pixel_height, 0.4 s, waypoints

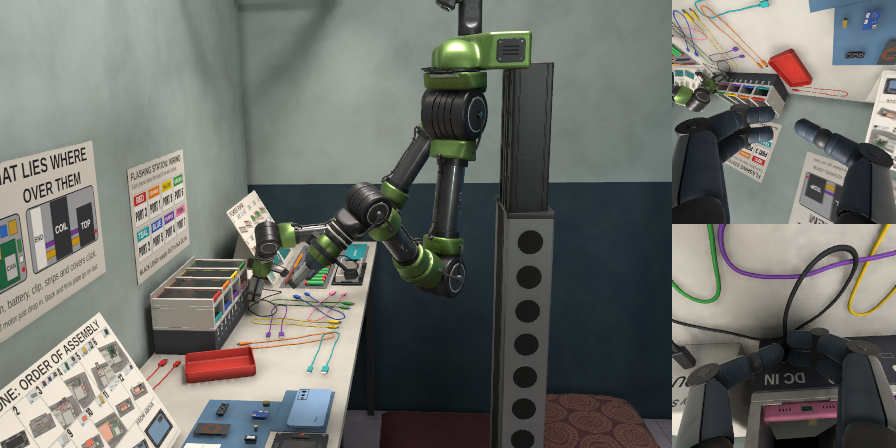R -273 703 2003, -27 96 -2, -2 -3 -100, 2, tips 0 -9 126, 12 11 131, -12 11 131. L -91 443 1395, -51 68 52, -49 26 -83, 20, tips 0 19 129, 12 -17 130, -12 -17 130. Base. Camera 735, -1 23 97, 100 3 0

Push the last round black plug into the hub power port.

R251299033500500500498t500512492i500488492m500488492 L298278292500500500501t500499500i500500500m500500500 B500500500
